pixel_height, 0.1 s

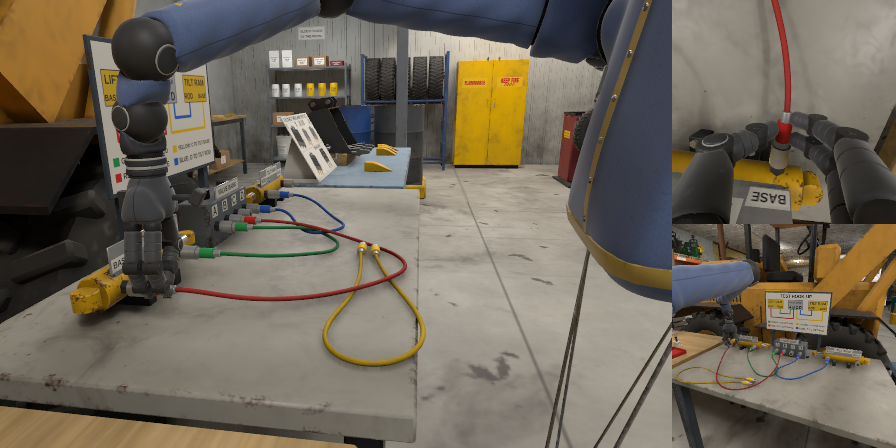R -290 292 709, 0 100 0, -7 0 -100, 12, tips 0 -18 175, 15 17 177, -15 17 178. Base. Camera 354, -1 27 96, 100 2 0

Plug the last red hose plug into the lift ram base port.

R162280064500500500502t500498500i500502500m500502500 B500500500
